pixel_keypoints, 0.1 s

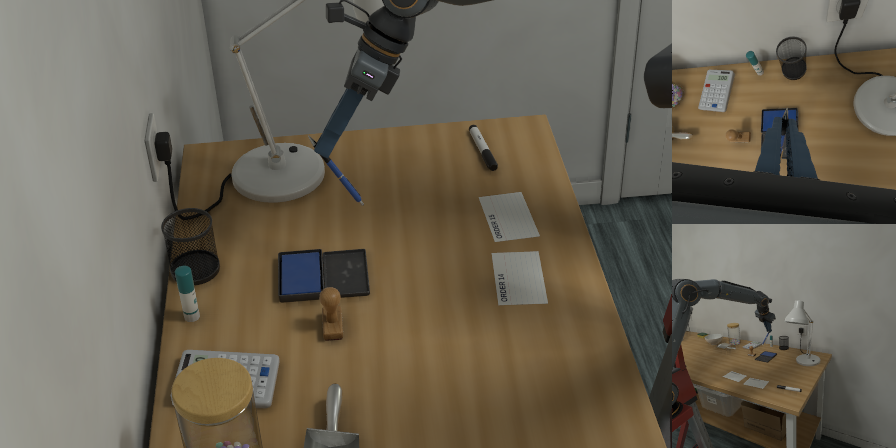R -17 -120 1708, -46 79 41, 10 -42 90, 8. Camera 1970, -7 -79 -61

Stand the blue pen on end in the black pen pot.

R494293499451391498452383494
